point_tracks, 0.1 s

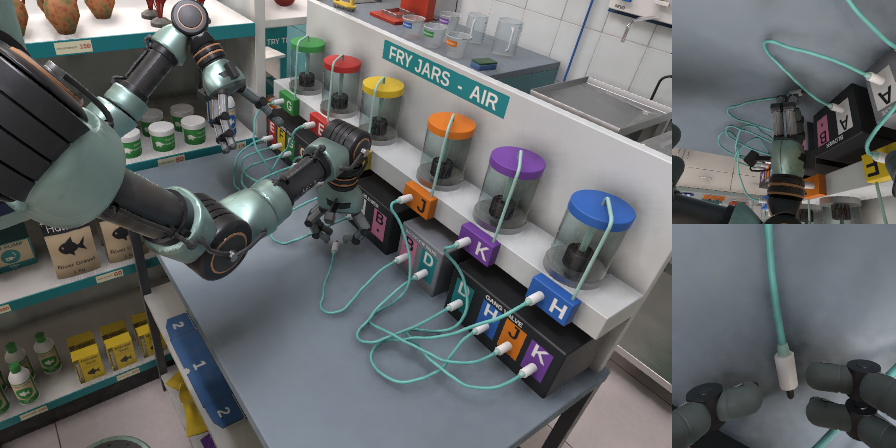R 2 33 1032, -7 75 66, -97 -21 14, 23, tips 0 -21 130, 12 20 131, -12 20 130. L -164 -185 990, 49 85 16, 56 -45 69, 126, tips 0 75 146, 12 -74 146, -12 -74 147. Base. Camera 1516, 7 -80 -59
0: (340.0, 193.3, 0.954)
1: (346.0, 241.2, 1.029)
2: (325.7, 236.7, 1.036)
3: (0.000, -0.021, 0.130)
4: (0.012, 0.020, 0.131)
5: (-0.012, 0.020, 0.130)
10: (220.7, 76.2, 0.971)
11: (276.2, 119.1, 1.041)
12: (226.6, 143.0, 0.940)
13: (0.000, 0.075, 0.146)
14: (0.012, -0.074, 0.146)
15: (-0.012, -0.074, 0.147)
base: (0.000, 0.000, 0.000)

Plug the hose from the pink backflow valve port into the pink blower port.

0: (339.4, 199.8, 0.959)
1: (344.6, 246.3, 1.037)
2: (324.3, 242.7, 1.040)
3: (0.000, -0.021, 0.129)
10: (220.8, 76.1, 0.971)
11: (276.2, 119.2, 1.041)
12: (226.7, 143.0, 0.940)
13: (0.000, 0.076, 0.146)
14: (0.012, -0.074, 0.147)
